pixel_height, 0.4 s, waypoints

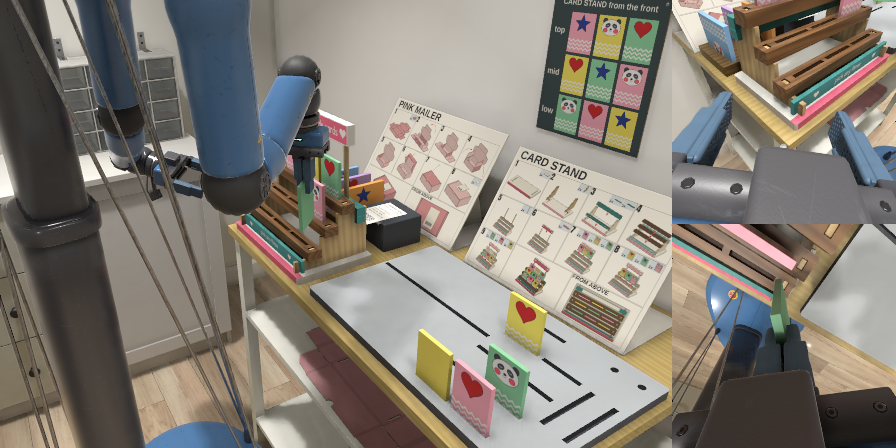R -67 446 1084, 1 100 3, 96 0 -28, 7. L -338 546 1364, 95 25 -17, -23 19 -96, 94. Base. Camera 666, 0 44 90, 100 1 0

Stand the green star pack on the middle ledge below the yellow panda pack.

R288168230500450500497 B500500500
